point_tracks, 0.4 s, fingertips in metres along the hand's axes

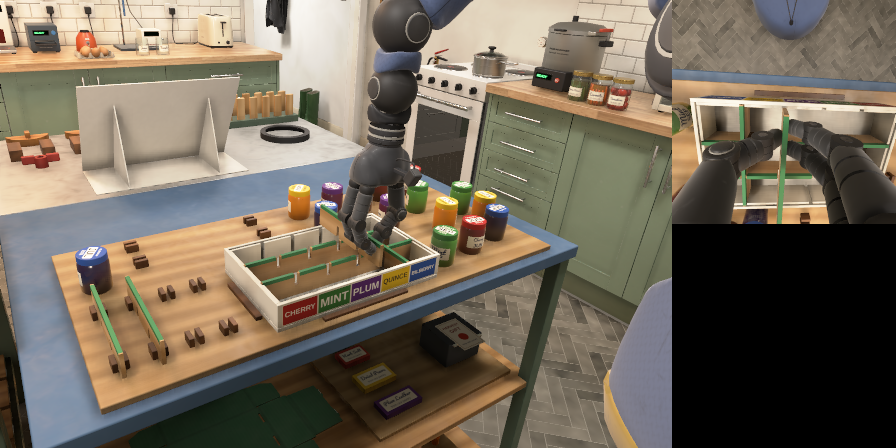R 62 27 911, -10 91 40, -83 14 -53, 0, tips 0 -11 176, 15 11 177, -15 11 177. Base. Camera 525, 5 -90 -43
0: (379.3, 174.3, 0.863)
1: (374.4, 237.4, 0.917)
2: (365.4, 239.2, 0.906)
3 thumb: (0.000, -0.011, 0.176)
4 index: (0.015, 0.011, 0.177)
5 middle: (-0.015, 0.011, 0.177)
base: (0.000, 0.000, 0.000)

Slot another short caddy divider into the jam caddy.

0: (378.3, 178.7, 0.867)
1: (373.5, 241.6, 0.920)
2: (364.6, 243.4, 0.909)
3 thumb: (0.000, 0.017, 0.159)
4 index: (0.015, -0.012, 0.166)
5 middle: (-0.015, -0.012, 0.166)
